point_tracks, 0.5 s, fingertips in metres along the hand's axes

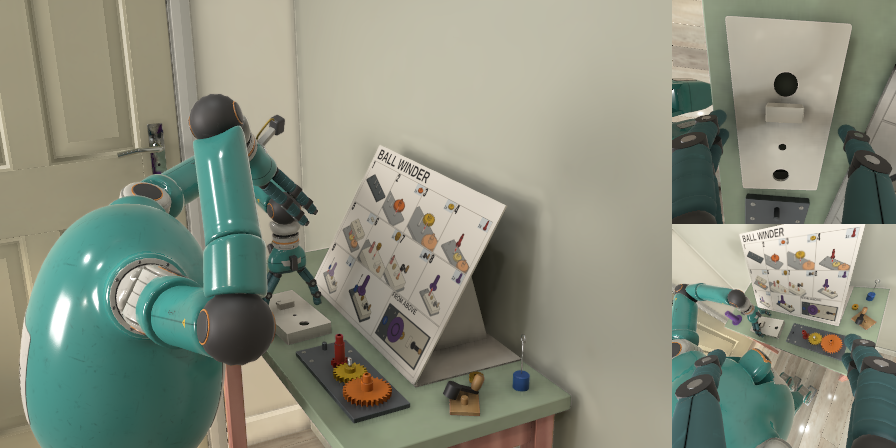R -103 -52 1315, 27 39 88, 76 47 -44, 126, tips 0 -75 146, 12 74 147, -12 74 147. L -106 186 1836, 3 94 34, 88 -19 44, 125, tips 0 71 147, 12 -71 148, -12 -71 148. Base. Camera 1722, -3 -94 -33
0: (245.2, 157.4, 1.210)
1: (240.3, 171.5, 1.348)
2: (305.2, 212.2, 1.283)
3 thumb: (0.000, -0.075, 0.146)
4 index: (0.012, 0.074, 0.147)
5 middle: (-0.012, 0.074, 0.147)
10: (285.9, 255.6, 1.796)
11: (316.7, 297.1, 1.868)
12: (259.5, 311.7, 1.805)
13 thumb: (0.000, 0.071, 0.147)
14 index: (0.012, -0.071, 0.148)
15 middle: (-0.012, -0.071, 0.148)
base: (0.000, 0.000, 0.000)

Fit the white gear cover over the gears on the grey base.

0: (245.2, 157.4, 1.209)
1: (240.3, 171.5, 1.347)
2: (305.2, 212.2, 1.283)
10: (286.2, 262.0, 1.802)
11: (315.5, 303.5, 1.872)
12: (261.6, 317.5, 1.812)
13 thumb: (0.000, 0.067, 0.146)
14 index: (0.012, -0.066, 0.146)
15 middle: (-0.012, -0.066, 0.146)
